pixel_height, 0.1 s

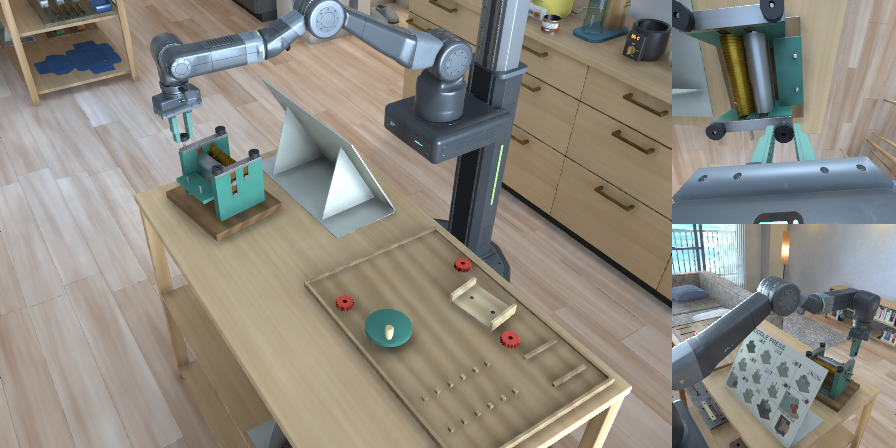R -389 871 1443, 0 100 0, -75 0 -66, 26. Base. Camera 1073, 0 63 78, 100 0 0

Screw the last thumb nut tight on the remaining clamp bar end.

R182136197500500501488 B500500500
